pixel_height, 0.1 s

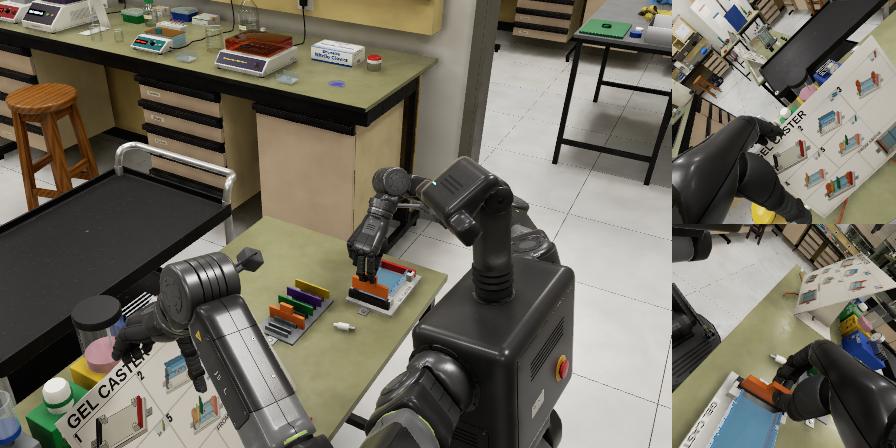R 88 888 1201, -2 100 -4, -50 -5 -86, 3, tips 15 38 124, 24 56 125, 6 56 125, -10 42 56, -22 42 51. L -225 641 656, 0 100 0, 80 0 -60, 96, tips 15 12 123, 21 -106 124, 4 -106 125, -13 -107 122, -28 -104 102. Base. Camera 975, 0 53 85, 100 -1 0

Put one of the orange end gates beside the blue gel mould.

R371275086498500499497t502517494i498492497m499492496r500500500l500500500 L170364334 B500500500
